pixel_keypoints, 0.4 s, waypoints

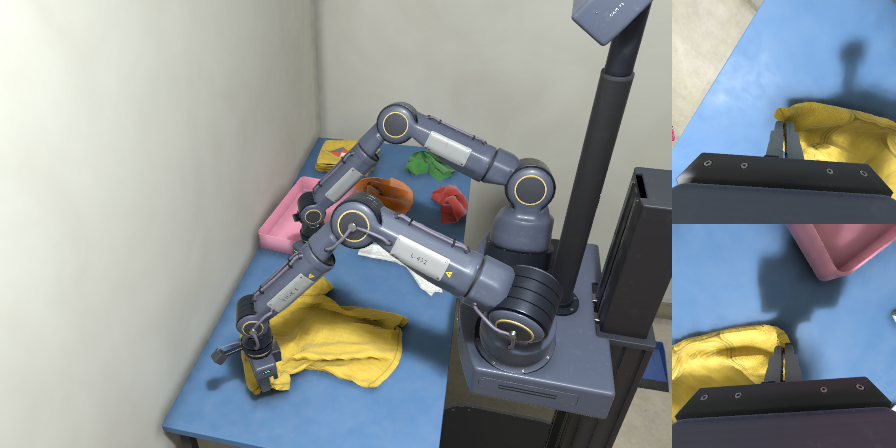R -56 138 1663, 3 80 60, 81 -37 46, 3. L -163 368 1364, 4 80 60, -37 -54 75, 3. Base. Camera 1159, -3 -80 -60

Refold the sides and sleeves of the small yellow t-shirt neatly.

R475516508476568509480564507 L416695488422743487424751490 B500500500
